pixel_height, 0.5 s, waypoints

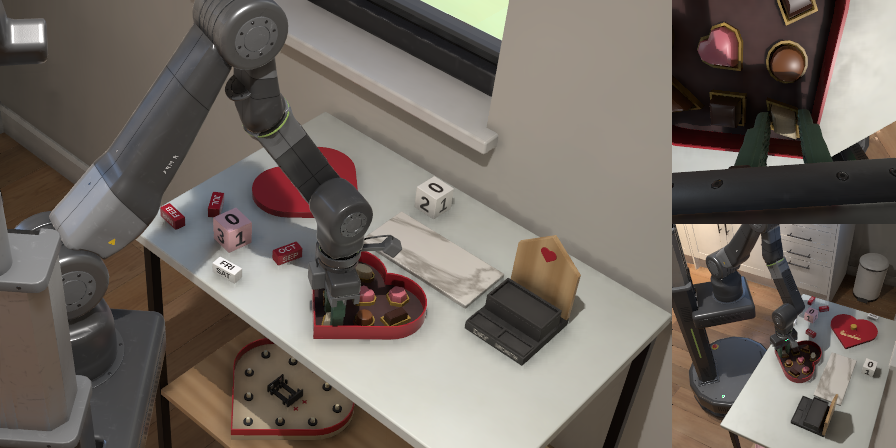R 72 1331 1309, 0 100 0, 25 0 -97, 26. Base. Camera 1360, 4 65 76, 100 -6 0

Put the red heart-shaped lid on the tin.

R332272081500500500503 B500500500
